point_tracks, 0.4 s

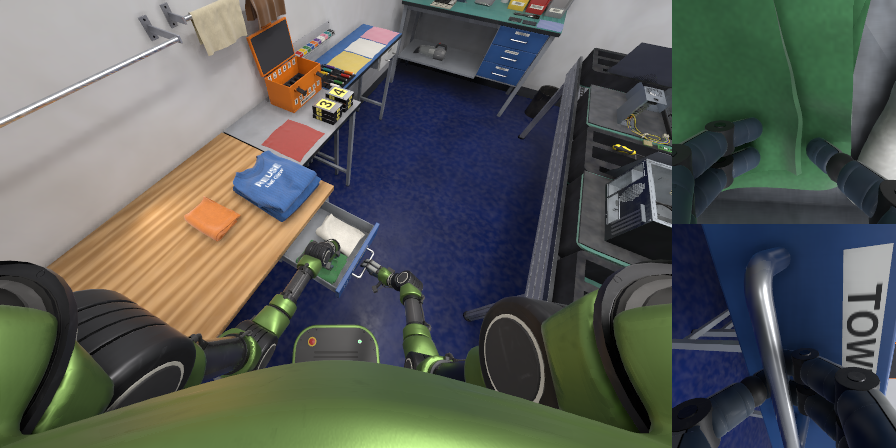R 125 177 1003, -71 -39 58, -23 -65 -72, 0, tips 0 -5 141, 12 -5 142, -12 -3 143. L -16 164 1010, 5 50 86, 52 -75 41, 31, tips 0 25 145, 12 -24 147, -12 -24 147. Base. Head 0 60. Camera 1681, 0 -50 -87
0: (385.6, 276.9, 0.933)
1: (363.2, 263.8, 1.010)
2: (362.6, 261.4, 0.996)
3: (0.000, -0.005, 0.141)
4: (0.012, -0.005, 0.142)
5: (-0.012, -0.003, 0.143)
10: (329.5, 248.8, 0.906)
11: (334.4, 254.9, 1.020)
12: (328.5, 264.2, 0.999)
13: (0.000, 0.025, 0.145)
14: (0.012, -0.024, 0.147)
15: (-0.012, -0.024, 0.147)
base: (0.000, 0.000, 0.000)
head: (-0.002, 1.049)

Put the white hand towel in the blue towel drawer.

0: (385.9, 276.9, 0.932)
1: (363.5, 263.8, 1.009)
2: (362.9, 261.5, 0.995)
3: (0.000, 0.019, 0.125)
4: (0.012, -0.021, 0.132)
5: (-0.012, -0.020, 0.131)
10: (328.9, 249.9, 0.904)
11: (332.9, 257.5, 1.015)
12: (329.0, 263.6, 1.001)
13: (0.000, 0.018, 0.144)
14: (0.012, -0.018, 0.146)
15: (-0.012, -0.019, 0.145)
